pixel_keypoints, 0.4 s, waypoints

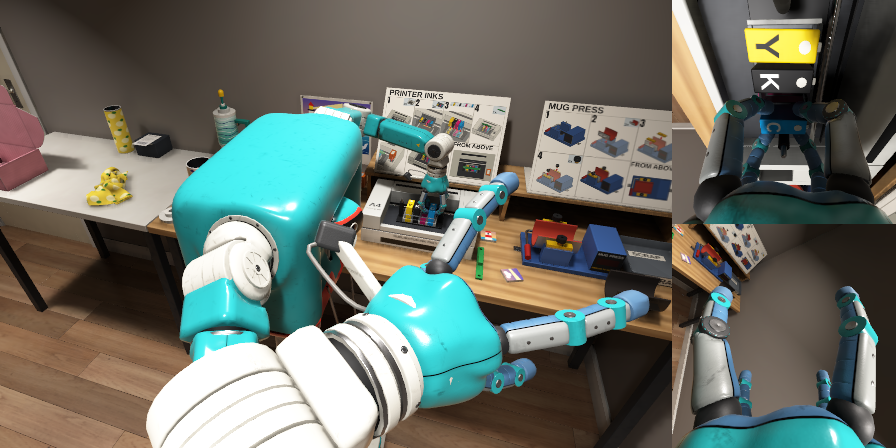R 130 43 296, 80 -27 53, 57 7 -82, 126, tips 0 -73 123, 72 0 123, 0 72 123, -72 0 123. L 315 -51 1318, 4 83 56, -45 -49 75, 33, tips 0 22 121, 24 0 122, 0 -24 123, -25 0 122. Base. Camera 1665, -1 -81 -58

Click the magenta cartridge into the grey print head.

R557695501599563501790621501t500500500i500500500 L598390468588435478602450464t500513502i512500501m500489500r489500501 B500500500
